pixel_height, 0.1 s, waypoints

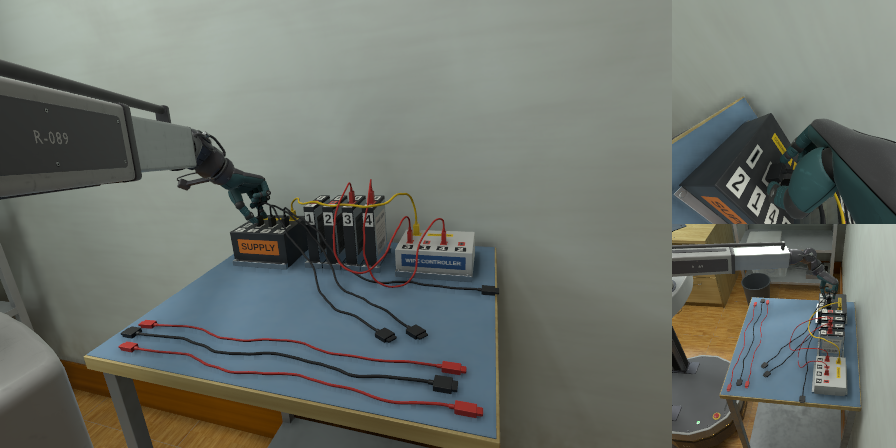R -218 277 950, 37 92 -12, 35 -2 94, 11, tips 15 26 122, 15 69 123, 6 35 84, -9 30 74, -17 32 66. Base. Camera 386, -3 31 95, 100 9 0

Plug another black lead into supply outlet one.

R258213116501500505505t500497500i499502501m500501501r500501501l500501502 B500500500
